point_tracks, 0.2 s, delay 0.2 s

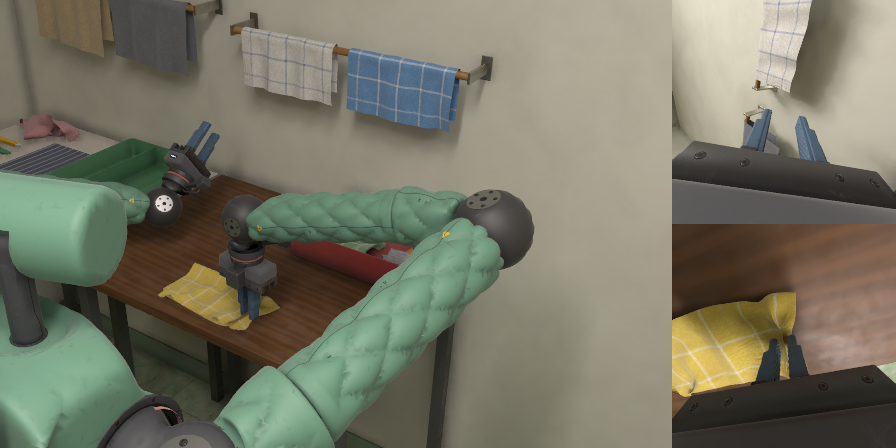R -171 172 1526, -2 88 48, 79 31 -53, 12. L -291 -210 1770, 45 -83 33, 30 49 82, 35. Camera 903, 2 -88 -48
0: (246.3, 258.2, 1.468)
1: (242.8, 307.0, 1.534)
2: (254.5, 312.9, 1.517)
10: (181.5, 174.1, 1.731)
11: (213.5, 138.6, 1.792)
12: (203.1, 124.7, 1.747)

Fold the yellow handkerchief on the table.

0: (245.8, 259.4, 1.471)
1: (243.6, 308.8, 1.535)
2: (252.7, 313.4, 1.522)
10: (181.4, 174.2, 1.731)
11: (213.4, 138.7, 1.793)
12: (203.0, 124.8, 1.748)
